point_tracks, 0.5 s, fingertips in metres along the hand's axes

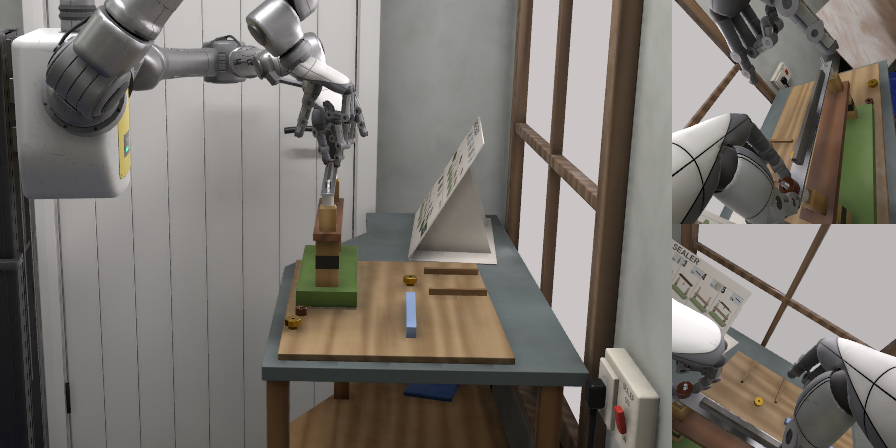R -9 -178 1890, -1 93 37, 100 1 0, 73, tips 9 -10 133, 16 112 134, 6 47 80, -11 43 71. L -8 -133 2032, 0 97 26, -65 -19 73, 6, tips 16 -35 134, 17 -67 135, 7 -48 68, -11 -47 60. Camera 609, 1 -97 -25
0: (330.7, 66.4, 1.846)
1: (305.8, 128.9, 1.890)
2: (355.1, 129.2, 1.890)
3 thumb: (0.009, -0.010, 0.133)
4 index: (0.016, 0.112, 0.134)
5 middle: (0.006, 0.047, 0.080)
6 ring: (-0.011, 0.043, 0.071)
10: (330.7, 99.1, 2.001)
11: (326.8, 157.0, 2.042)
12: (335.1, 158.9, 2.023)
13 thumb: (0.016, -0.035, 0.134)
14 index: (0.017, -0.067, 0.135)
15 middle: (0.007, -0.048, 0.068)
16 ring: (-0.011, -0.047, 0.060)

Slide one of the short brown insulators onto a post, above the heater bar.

0: (330.8, 66.5, 1.846)
1: (305.9, 128.9, 1.890)
2: (355.2, 129.2, 1.890)
4 index: (0.016, 0.112, 0.135)
10: (330.7, 99.5, 2.002)
11: (326.0, 157.2, 2.044)
12: (335.9, 159.4, 2.021)
13 thumb: (0.016, -0.031, 0.134)
14 index: (0.017, -0.071, 0.135)
